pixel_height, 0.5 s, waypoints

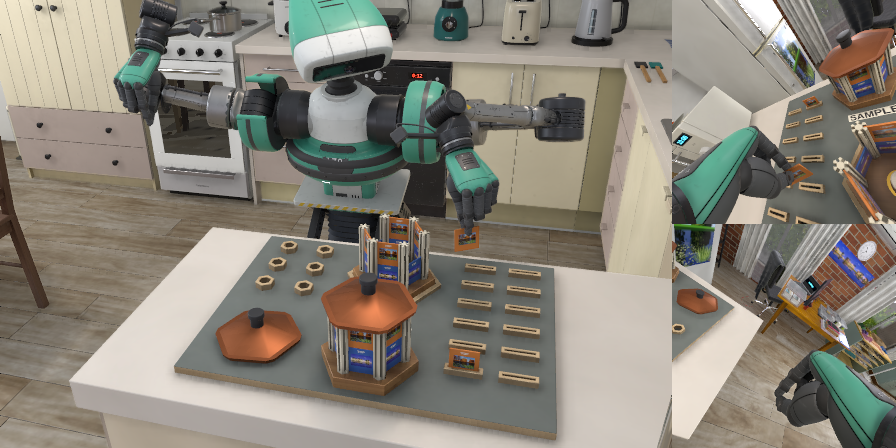R -403 431 1301, 0 100 0, -38 0 -92, 0, tips 13 41 123, 19 51 125, 6 44 68, -10 41 60, -21 40 55. L 222 571 1050, 9 99 -9, -26 11 96, 0, tips 15 -40 124, 16 -54 126, 7 -44 65, -10 -41 58, -22 -41 52. Base. Camera 718, -1 47 88, 100 3 0

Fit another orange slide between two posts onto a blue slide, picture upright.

R148117287500500500500t501503499i500498499m500500500r500500500l500500500 L414206198504436492501t501492498i501508497m500500501r500501501l500500500 B500500500
